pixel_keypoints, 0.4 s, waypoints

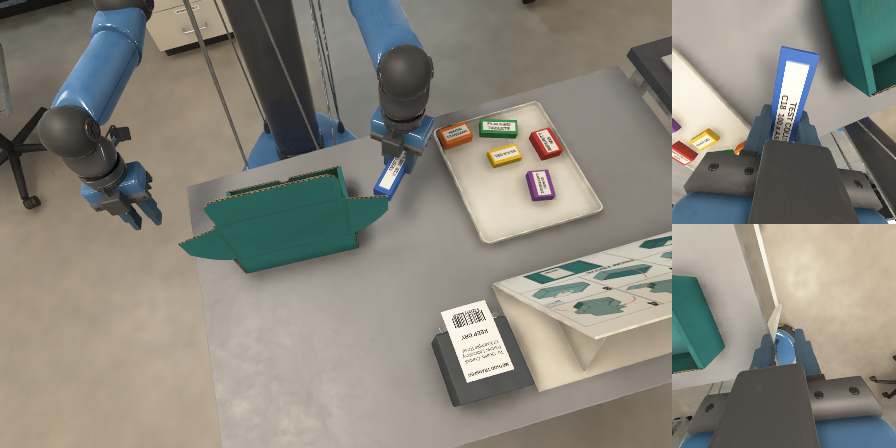R -351 -10 811, 13 54 83, -97 23 0, 28. L 119 -118 817, 10 42 90, -88 -39 28, 33. Base. Camera 805, -10 -42 -90

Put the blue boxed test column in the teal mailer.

R275430500 L510353490507401494523426489 B500500500
